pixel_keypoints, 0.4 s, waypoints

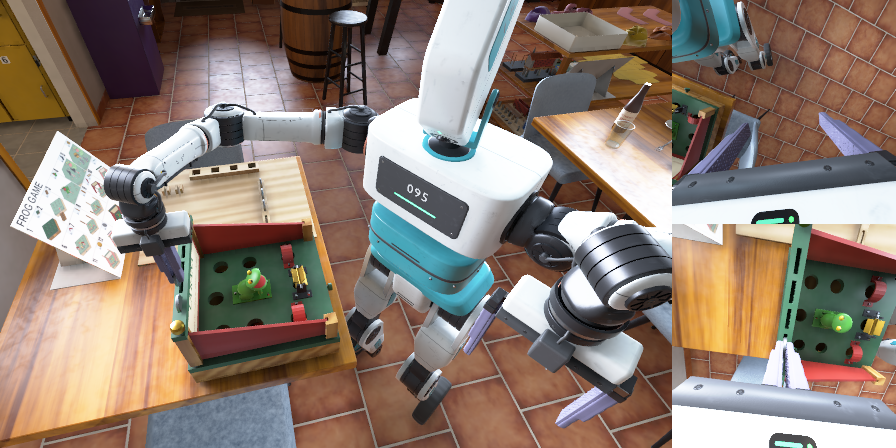R -347 112 808, -2 69 73, 97 -15 17, 6. L 252 215 520, -2 69 73, 71 52 -47, 128. Base. Camera 939, 2 -69 -73

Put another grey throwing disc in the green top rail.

R322522501336578502345575500 L717669500 B500500500
